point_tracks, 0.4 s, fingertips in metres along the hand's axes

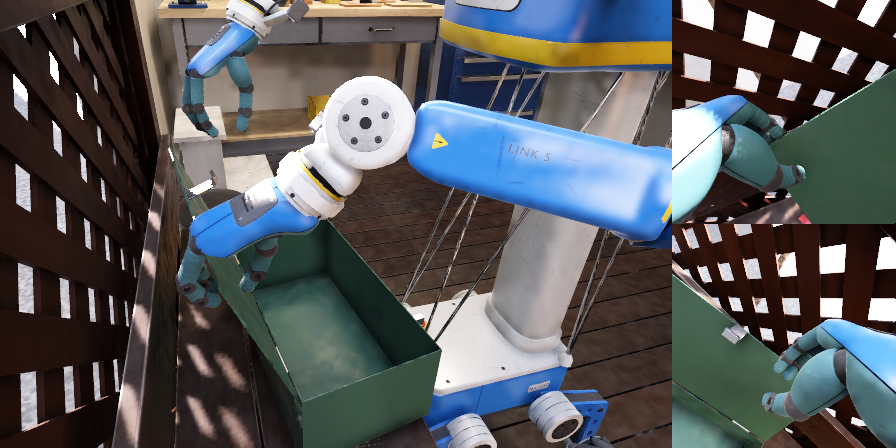R -162 -147 637, 7 89 45, -90 25 -35, 28, tips 15 25 124, 21 68 125, 4 69 125. L -110 63 447, -20 72 66, 90 -13 42, 21, tips 16 -29 125, 21 -64 126, 4 -66 126. Camera 628, 2 -86 -51
0: (209.0, 35.8, 0.583)
1: (241.3, 121.2, 0.646)
2: (208.8, 126.6, 0.629)
3 thumb: (0.015, 0.025, 0.124)
4 index: (0.021, 0.068, 0.125)
5 middle: (0.004, 0.069, 0.125)
10: (235.0, 195.3, 0.367)
11: (248.6, 280.0, 0.455)
12: (208.8, 287.3, 0.438)
13 thumb: (0.016, -0.029, 0.125)
14 index: (0.021, -0.064, 0.126)
15 middle: (0.004, -0.066, 0.126)

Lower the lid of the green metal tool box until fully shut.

0: (208.9, 35.7, 0.583)
1: (240.1, 121.2, 0.645)
2: (210.0, 126.3, 0.629)
3 thumb: (0.015, 0.028, 0.124)
4 index: (0.021, 0.066, 0.125)
5 middle: (0.004, 0.067, 0.125)
10: (265.1, 182.1, 0.374)
11: (265.7, 269.9, 0.459)
12: (239.3, 274.5, 0.447)
13 thumb: (0.015, -0.037, 0.124)
14 index: (0.021, -0.062, 0.126)
15 middle: (0.004, -0.056, 0.125)
